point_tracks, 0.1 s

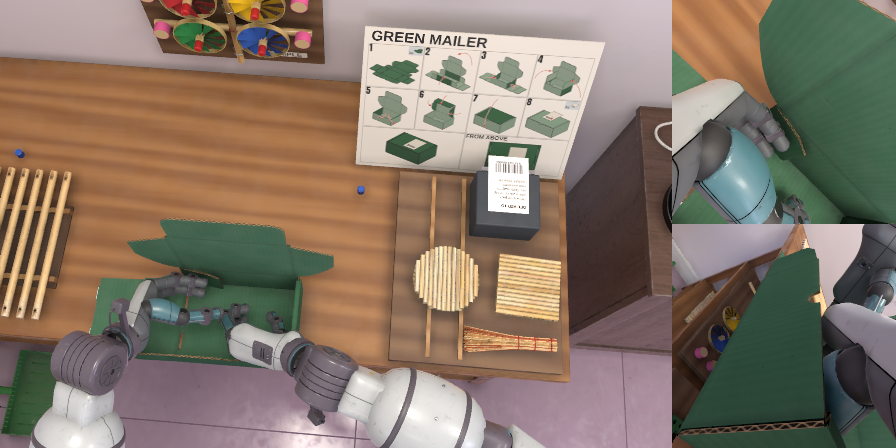R -147 180 1269, -7 -31 95, -99 -12 -11, 31, tips 16 34 152, 28 86 154, 6 85 154. L -237 135 1223, 85 -2 52, 48 45 -76, 70, tips 21 -12 153, 29 -100 154, 6 -104 155. Base. Camera 2100, 0 -32 -95
0: (253.8, 350.1, 1.156)
1: (270.4, 320.1, 1.272)
2: (243.2, 317.3, 1.266)
3: (0.016, 0.034, 0.152)
4: (0.028, 0.086, 0.154)
5: (0.006, 0.085, 0.154)
10: (137.2, 303.3, 1.160)
11: (212.3, 311.5, 1.189)
12: (195.8, 284.9, 1.257)
13: (0.021, -0.012, 0.153)
14: (0.029, -0.100, 0.154)
15: (0.006, -0.104, 0.155)
base: (0.000, 0.000, 0.000)

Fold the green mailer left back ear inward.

0: (254.8, 350.1, 1.168)
1: (272.2, 321.2, 1.285)
2: (243.8, 318.4, 1.280)
3: (0.021, 0.031, 0.153)
4: (0.030, 0.085, 0.154)
5: (0.006, 0.084, 0.154)
10: (123.3, 309.5, 1.158)
11: (198.2, 321.9, 1.187)
12: (183.9, 291.5, 1.254)
14: (0.031, -0.103, 0.154)
15: (0.006, -0.105, 0.155)
